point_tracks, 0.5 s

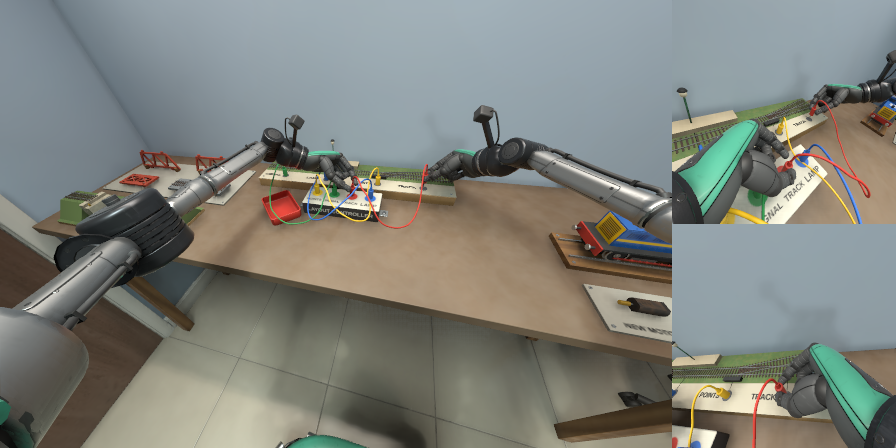R 252 -134 623, -68 34 65, 42 -56 72, 2, tips 11 35 124, 16 58 126, 7 44 65, -10 42 58, -21 41 52. L 39 -106 608, 65 76 4, -60 55 -57, 7, tips 15 -31 124, 16 -63 125, 6 -43 74, -10 -40 66, -22 -40 59. Base. Head 15 31. Camera 416, -6 -73 -68
0: (474.3, 150.2, 0.545)
1: (426.5, 175.6, 0.616)
2: (427.5, 172.5, 0.631)
3: (0.011, 0.035, 0.124)
4: (0.016, 0.058, 0.126)
5: (0.007, 0.044, 0.065)
6: (-0.010, 0.042, 0.058)
7: (-0.021, 0.041, 0.052)
10: (320.1, 148.7, 0.602)
11: (346.7, 185.6, 0.600)
12: (352.5, 181.0, 0.615)
13: (0.015, -0.031, 0.124)
14: (0.016, -0.063, 0.125)
15: (0.006, -0.043, 0.074)
16: (-0.010, -0.040, 0.066)
17: (-0.022, -0.040, 0.059)
base: (0.000, 0.000, 0.000)
head: (0.257, 0.538)

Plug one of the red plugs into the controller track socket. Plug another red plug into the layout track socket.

0: (474.2, 150.4, 0.545)
1: (426.5, 175.7, 0.617)
2: (427.4, 172.7, 0.631)
3: (0.013, 0.043, 0.122)
4: (0.017, 0.050, 0.124)
5: (0.007, 0.045, 0.064)
6: (-0.010, 0.042, 0.057)
10: (320.5, 146.6, 0.598)
11: (348.1, 183.3, 0.597)
12: (352.5, 179.8, 0.609)
13: (0.015, -0.035, 0.124)
14: (0.016, -0.058, 0.125)
15: (0.006, -0.043, 0.075)
16: (-0.010, -0.040, 0.065)
